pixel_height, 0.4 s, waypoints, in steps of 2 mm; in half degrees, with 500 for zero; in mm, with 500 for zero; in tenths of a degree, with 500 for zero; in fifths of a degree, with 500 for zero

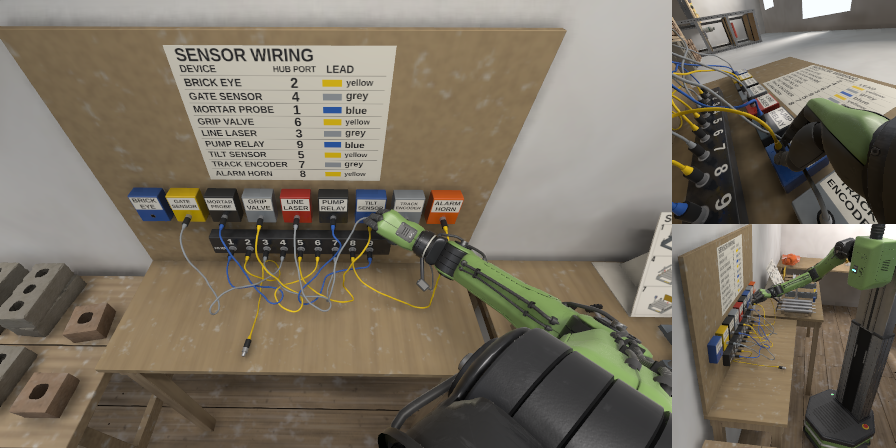R 88 563 554, -44 49 75, -71 -70 4, 3, tips 14 33 125, 16 57 126, 6 45 63, -10 43 56. Base. Head -34 46. Camera 1626, 0 71 70, 100 0 0

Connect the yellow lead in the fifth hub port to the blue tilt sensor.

R369223532499498491497t505539481i508464479m500500499r500500500 B500500500
